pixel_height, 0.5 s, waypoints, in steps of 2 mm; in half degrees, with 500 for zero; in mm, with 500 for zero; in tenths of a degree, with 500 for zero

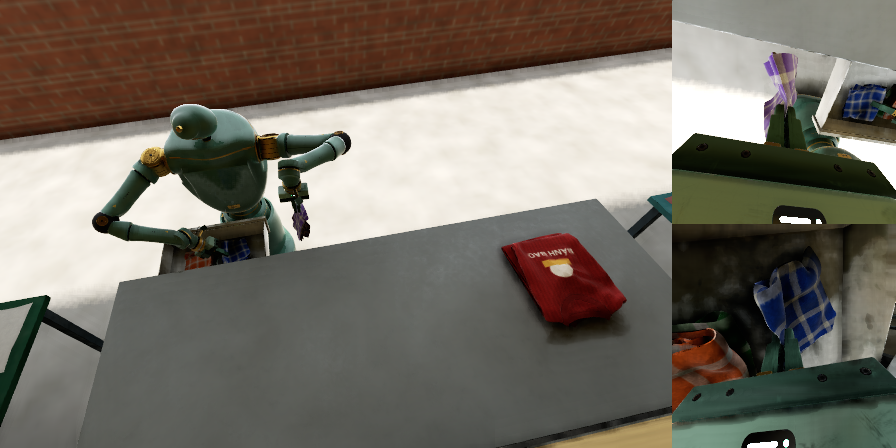R -569 1263 836, 61 79 10, 78 -62 13, 4. L -197 985 862, 0 100 0, -99 0 -14, 3. Base. Camera 1955, -3 78 62, 100 4 0

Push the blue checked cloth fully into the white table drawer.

R225253349500500500522 L296208485500500500497
